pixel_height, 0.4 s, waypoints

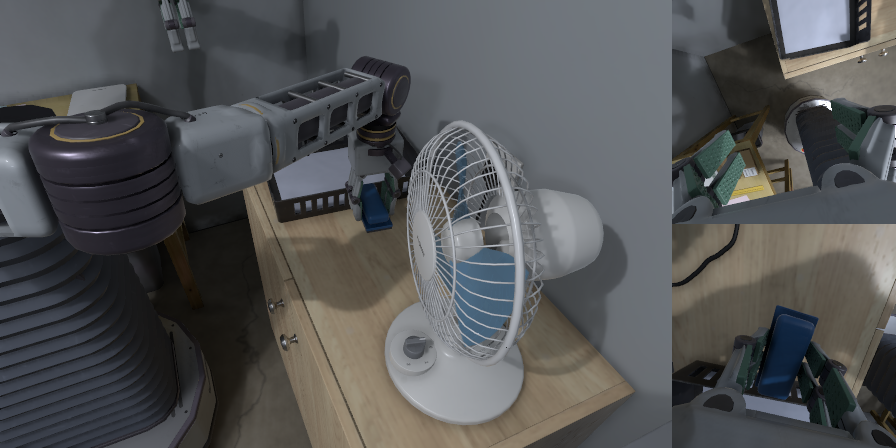R 61 515 600, 0 100 1, -97 0 -22, 49. L -309 308 864, 0 100 0, 37 0 -93, 112. Camera 612, -1 69 73, 100 1 0

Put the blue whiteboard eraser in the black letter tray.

R352164124500518501486 L182038304
